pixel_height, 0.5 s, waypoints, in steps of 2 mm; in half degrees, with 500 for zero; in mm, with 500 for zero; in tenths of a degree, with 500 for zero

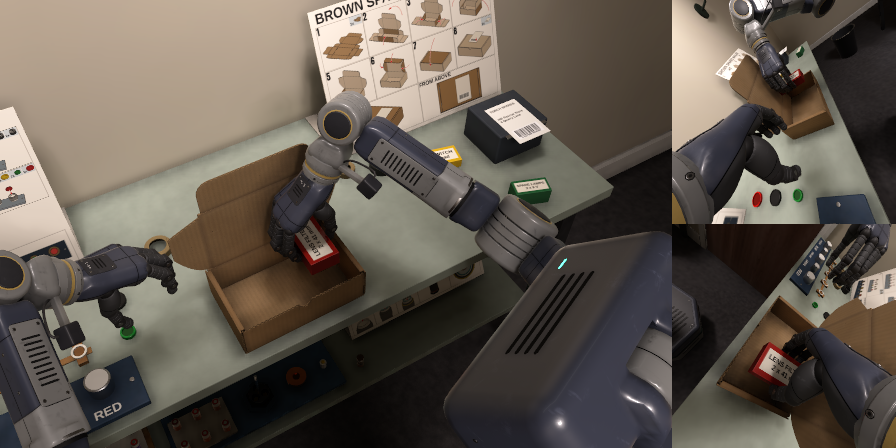R -56 851 689, 15 98 9, -85 18 -50, 48, tips 15 16 125, 21 79 125, 4 79 125, -12 78 122, -28 76 110. L -291 806 544, 15 98 14, -72 21 -66, 62, tips 15 -8 124, 21 -85 125, 4 -85 125, -12 -86 122, -28 -88 109. Base. Camera 1758, -2 76 65, 100 2 0

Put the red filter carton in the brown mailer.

R313266421500498500485t500515498i500491499m501496500r500498500l500499500 L147302476500500500499t500500500i500501500m500500500r500500500l500500500 B500500500
